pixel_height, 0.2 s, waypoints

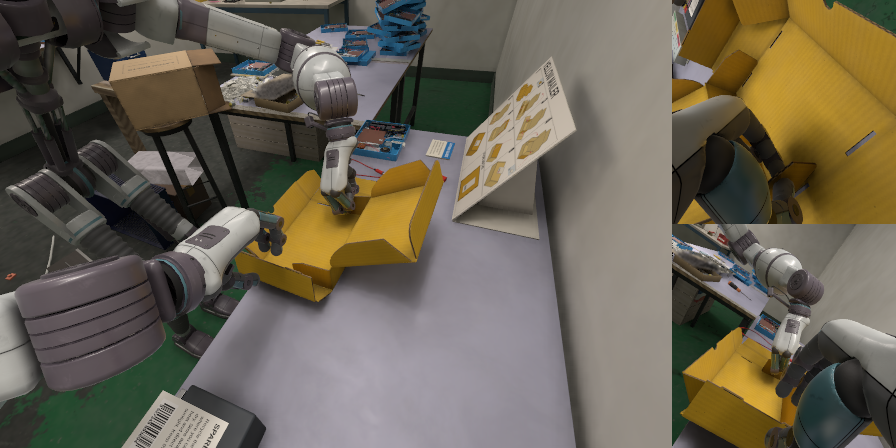R -143 376 307, 16 93 34, 38 -38 84, 36, tips 21 30 153, 30 86 155, 6 86 154. L 18 499 578, 41 91 7, 35 -23 91, 0, tips 29 -47 131, 27 -67 136, 9 -56 78. Base. Camera 533, -4 70 72, 100 5 0

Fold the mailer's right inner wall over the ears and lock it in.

R256298092522500491501t500500500i500500500m500500500 L353207023503500501500t498481490i504521486m500500500 B500500501
